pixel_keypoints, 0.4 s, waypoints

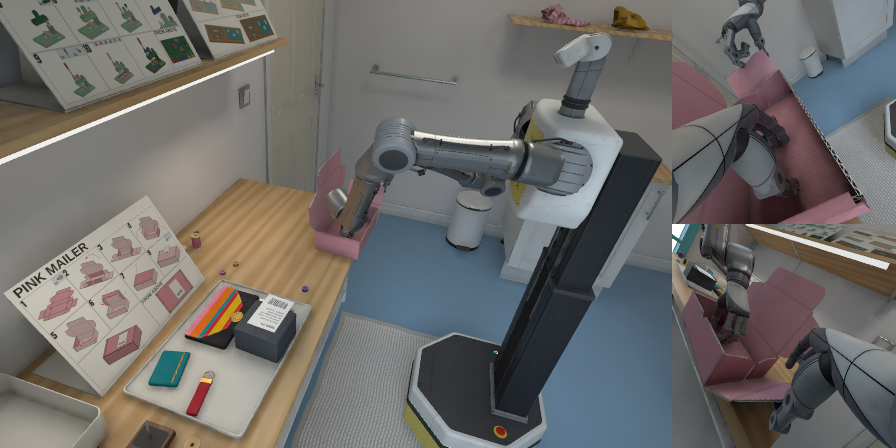R 141 -135 1598, -51 80 33, -79 -28 -55, 30, tips 14 18 122, 16 82 123, 6 47 80, -11 44 71. L 39 51 1445, -7 83 55, -28 52 -81, 56, tips 13 -15 134, 25 -87 136, 6 -87 135, -11 -87 131. Base. Camera 851, 7 -83 -55

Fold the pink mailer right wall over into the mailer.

R549406483536447481529443484t500502499i500500500m500500500r500500500 L513482504507531506512517500t501496500i499501500m499497502 B500500500
